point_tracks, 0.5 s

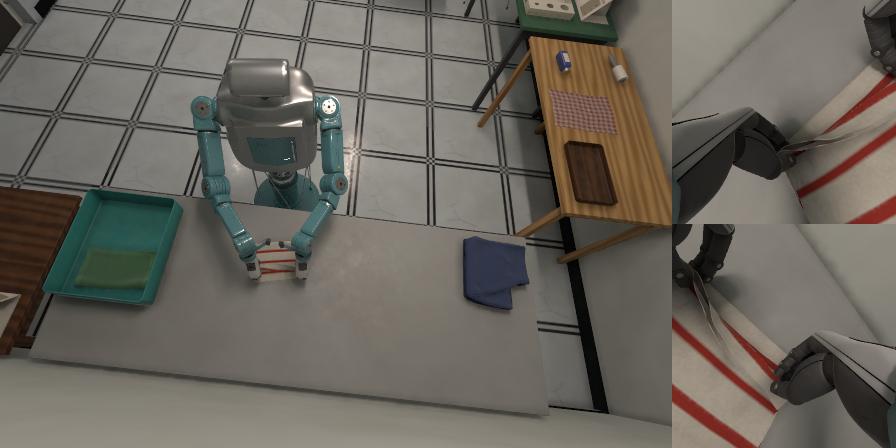R -341 193 1378, -10 9 99, 9 99 -8, 5, tips 16 38 124, 21 57 125, 4 58 125. L -153 199 1389, -9 12 99, -8 -99 12, 0, tips 16 -42 122, 20 -56 125, 4 -55 124. Base. Camera 2195, 6 -38 -92
0: (252.5, 268.8, 1.259)
1: (256.7, 264.4, 1.379)
2: (257.1, 270.1, 1.377)
3: (0.016, 0.038, 0.124)
4: (0.021, 0.057, 0.125)
5: (0.004, 0.058, 0.125)
10: (299.7, 268.7, 1.270)
11: (300.1, 265.8, 1.390)
12: (300.4, 270.4, 1.388)
13: (0.016, -0.042, 0.122)
14: (0.020, -0.056, 0.125)
15: (0.004, -0.055, 0.124)
base: (0.000, 0.000, 0.000)

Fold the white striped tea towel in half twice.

0: (252.1, 265.8, 1.261)
1: (256.5, 261.9, 1.382)
2: (257.0, 271.1, 1.376)
3: (0.015, 0.031, 0.124)
4: (0.021, 0.063, 0.126)
5: (0.004, 0.063, 0.126)
13: (0.017, -0.054, 0.117)
14: (0.020, -0.047, 0.121)
15: (0.005, -0.052, 0.123)
